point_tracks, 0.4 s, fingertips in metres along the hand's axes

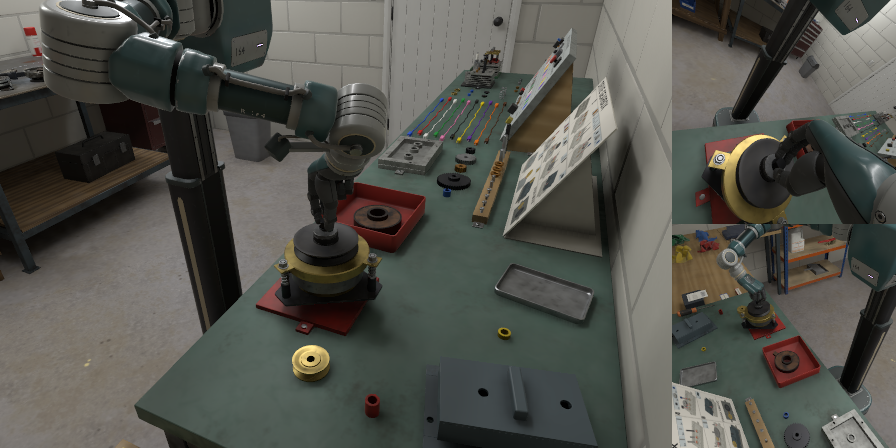R -16 -7 743, 1 86 51, -32 -48 82, 11, tips 14 35 124, 23 61 125, 6 60 125, -10 41 58, -21 40 53. Base. Camera 534, -2 -86 -51
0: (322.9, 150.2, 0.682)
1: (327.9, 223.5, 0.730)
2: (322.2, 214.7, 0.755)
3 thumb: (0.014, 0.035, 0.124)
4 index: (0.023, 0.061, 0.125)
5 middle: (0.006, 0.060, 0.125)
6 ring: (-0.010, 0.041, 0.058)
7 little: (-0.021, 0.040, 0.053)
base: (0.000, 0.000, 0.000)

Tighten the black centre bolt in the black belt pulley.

0: (321.5, 149.9, 0.682)
1: (320.3, 221.3, 0.736)
2: (328.1, 216.4, 0.749)
3 thumb: (0.017, 0.051, 0.119)
4 index: (0.022, 0.055, 0.123)
5 middle: (0.006, 0.051, 0.122)
6 ring: (-0.010, 0.042, 0.056)
7 little: (-0.021, 0.040, 0.052)
